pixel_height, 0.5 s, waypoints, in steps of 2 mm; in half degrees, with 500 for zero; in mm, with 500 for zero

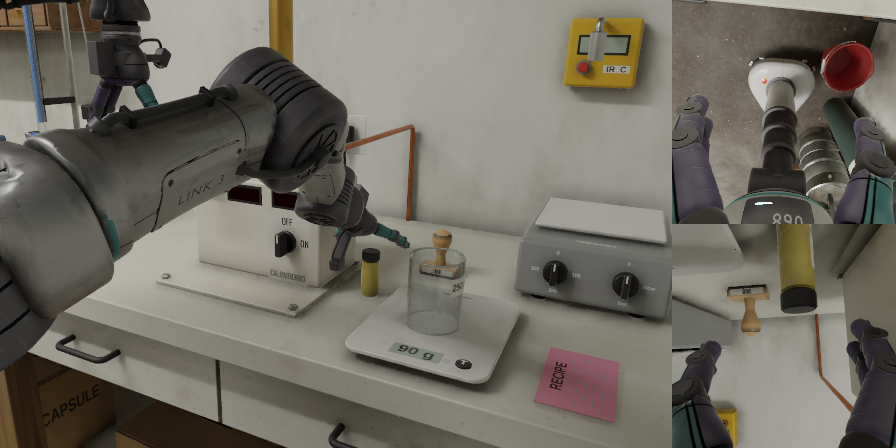R 55 254 756, 38 56 74, -89 1 45, 78, tips 0 -45 96, 8 44 97, -8 44 97. L -216 96 606, 0 100 0, 89 0 -46, 83, tips 0 50 96, 8 -49 97, -8 -49 97. Camera 1169, 0 29 96, 100 -1 0

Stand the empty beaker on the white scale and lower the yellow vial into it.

R368251445500500500475t500514500i500487500m500486500 L130139536
